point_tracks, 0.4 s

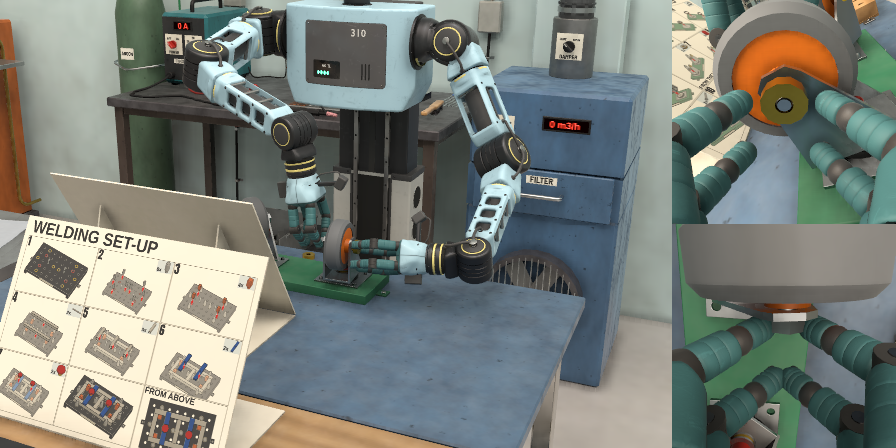R -45 32 1715, 16 95 26, -33 30 -89, 13, tips 19 -13 130, 19 16 130, -19 4 130, -19 -6 130. L 46 64 1679, -96 -2 29, 28 19 94, 36, tips 19 26 131, 19 -26 131, -19 -26 131, -19 25 131. Base. Camera 1495, 1 -95 -33
0: (302.1, 180.5, 1.683)
1: (315.2, 236.5, 1.729)
2: (309.3, 241.8, 1.700)
3: (0.019, -0.013, 0.130)
4: (0.019, 0.016, 0.130)
5: (-0.019, 0.004, 0.130)
6: (-0.019, -0.006, 0.130)
10: (420.3, 257.8, 1.644)
11: (362.6, 258.1, 1.705)
12: (355.2, 253.8, 1.652)
13: (0.019, 0.026, 0.131)
14: (0.019, -0.026, 0.131)
15: (-0.019, -0.026, 0.131)
16: (-0.019, 0.025, 0.131)
base: (0.000, 0.000, 0.000)

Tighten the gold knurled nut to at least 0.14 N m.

0: (302.1, 180.3, 1.683)
1: (314.1, 237.4, 1.724)
2: (310.5, 240.6, 1.706)
3: (0.019, -0.002, 0.125)
4: (0.019, 0.000, 0.124)
5: (-0.019, -0.010, 0.122)
6: (-0.019, 0.009, 0.123)
10: (420.6, 258.3, 1.644)
11: (361.8, 257.5, 1.697)
12: (356.7, 254.4, 1.659)
13: (0.019, 0.017, 0.131)
14: (0.019, -0.018, 0.131)
15: (-0.019, -0.017, 0.131)
16: (-0.019, 0.019, 0.132)
